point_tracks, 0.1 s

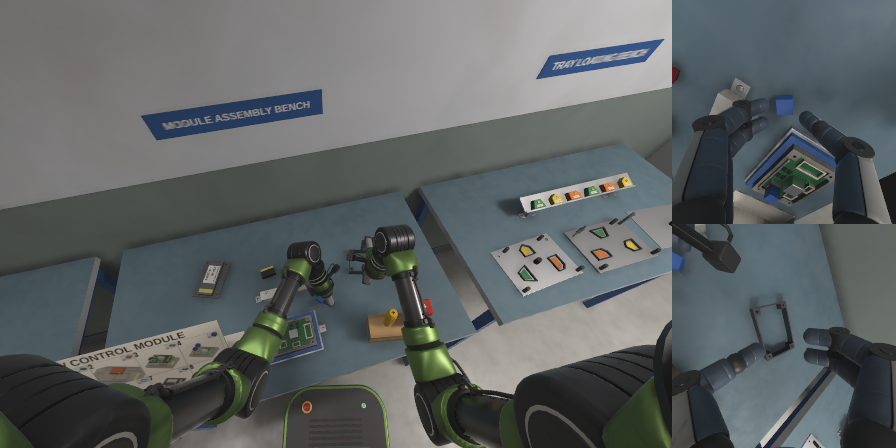R 91 107 876, -17 -1 99, 14 -99 1, 38, tips 0 -28 129, 12 27 131, -12 27 131. L -54 247 948, -6 52 85, 70 63 -34, 33, tips 0 26 146, 12 -24 147, -12 -24 147. Base. Camera 968, 0 -58 -82
0: (375.5, 262.3, 0.758)
1: (362.3, 265.7, 0.876)
2: (364.8, 247.6, 0.876)
3: (0.000, -0.028, 0.129)
4: (0.012, 0.027, 0.131)
5: (-0.012, 0.027, 0.131)
10: (319.8, 283.1, 0.846)
11: (324.5, 300.4, 0.939)
12: (314.1, 289.3, 0.957)
13: (0.000, 0.026, 0.146)
14: (0.012, -0.024, 0.147)
15: (-0.012, -0.024, 0.147)
base: (0.000, 0.000, 0.000)

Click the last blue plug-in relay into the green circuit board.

0: (375.5, 262.3, 0.758)
1: (362.4, 265.6, 0.876)
2: (364.8, 247.6, 0.877)
3: (0.000, -0.028, 0.130)
10: (320.6, 283.7, 0.857)
11: (325.6, 300.3, 0.951)
12: (314.0, 290.7, 0.966)
15: (-0.012, -0.024, 0.146)
